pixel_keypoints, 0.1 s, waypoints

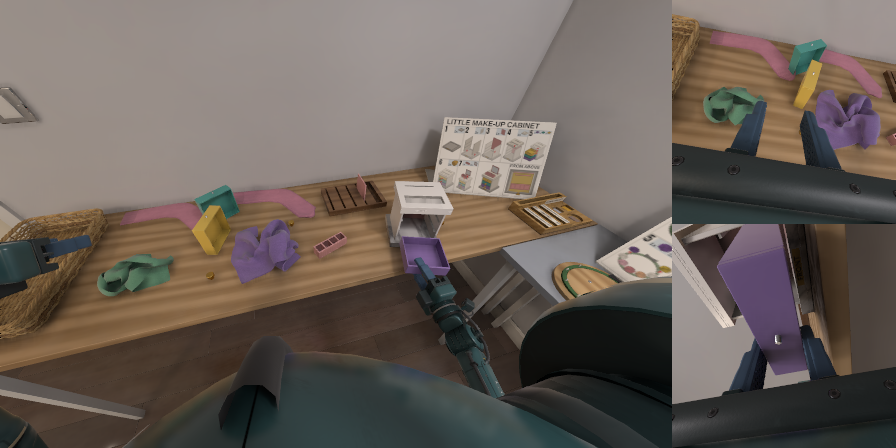R 235 123 649, -26 -69 68, -2 71 70, 36. L -456 34 376, -13 -17 98, 99 -12 12, 38. Base. Head -15 44. Camera 587, 0 -72 -69

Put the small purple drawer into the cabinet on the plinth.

R604616507580557526578564487 L131569498249525498211532499 B500500500 E501500
